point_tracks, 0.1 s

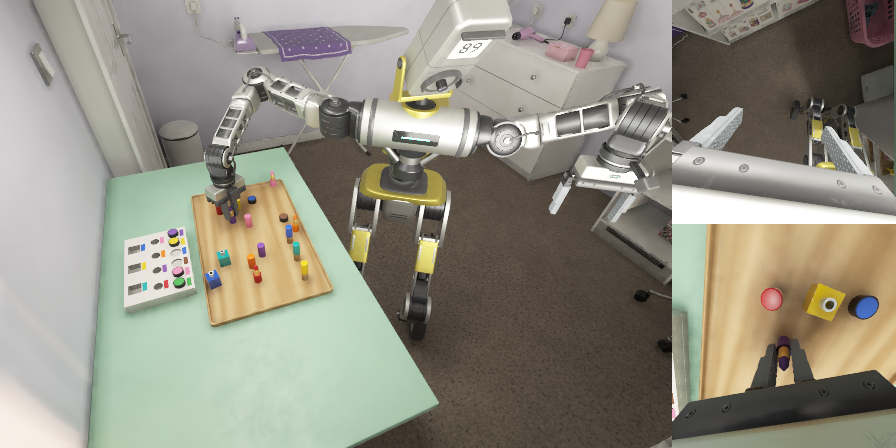R -330 -31 1131, -3 74 67, 60 -52 60, 19. L 536 -27 777, -3 74 67, -98 -15 13, 110. Base. Camera 781, 3 -74 -67
0: (223.4, 181.8, 1.051)
1: (225.4, 216.2, 1.119)
2: (235.1, 209.9, 1.143)
10: (613.0, 162.9, 0.697)
11: (551.0, 206.0, 0.785)
12: (615.1, 214.7, 0.769)
base: (0.000, 0.000, 0.000)

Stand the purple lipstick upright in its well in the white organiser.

0: (220.5, 176.9, 1.032)
1: (225.1, 210.6, 1.107)
2: (230.2, 207.4, 1.119)
10: (613.1, 162.9, 0.697)
11: (551.0, 206.0, 0.785)
12: (615.2, 214.7, 0.769)
